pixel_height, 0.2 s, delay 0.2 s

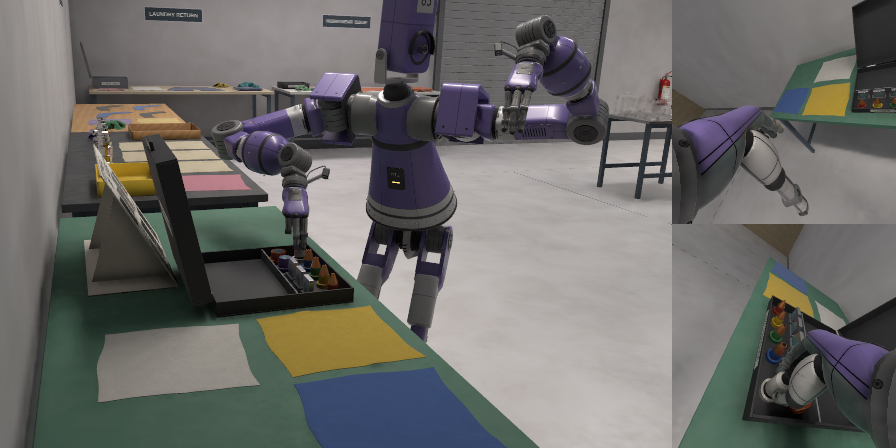R -76 502 1604, 0 100 0, 5 0 -100, 20, tips 15 28 124, 23 64 126, 6 64 125, -10 43 55. L 395 173 1470, 0 100 0, 41 0 91, 96, tips 15 12 123, 21 -106 124, 4 -106 125, -13 -107 122. Base. Camera 556, 1 27 96, 100 -3 0

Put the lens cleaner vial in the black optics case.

R299243051500500500485t502515496i498490497m500495498r500499500 B500500500
